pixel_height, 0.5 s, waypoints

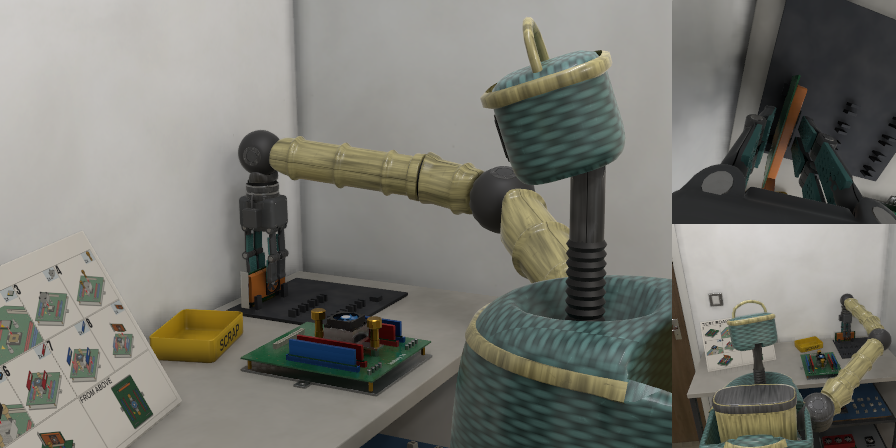R -153 570 2106, 0 100 0, 86 0 -50, 33. Base. Camera 642, -1 22 97, 100 3 0

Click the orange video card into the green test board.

R265272066500500500500 B500500500
